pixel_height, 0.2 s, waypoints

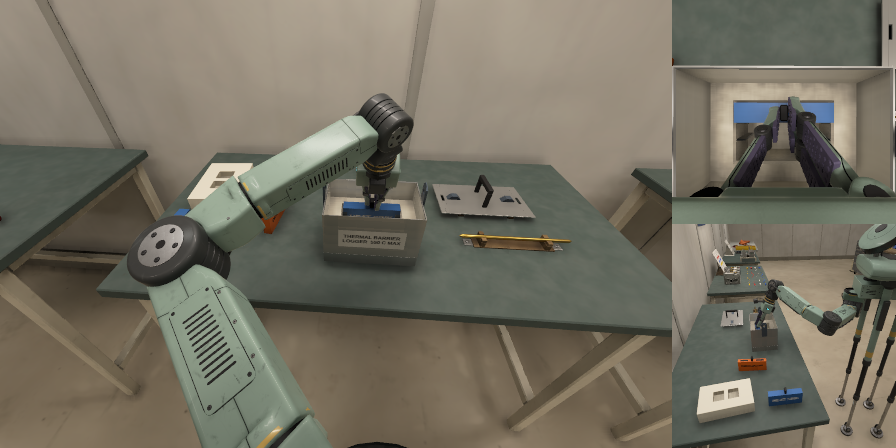R 88 393 558, 4 90 42, 100 0 -8, 10. Base. Camera 517, 0 65 76, 100 0 0

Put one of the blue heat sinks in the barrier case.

R371200119500500500490
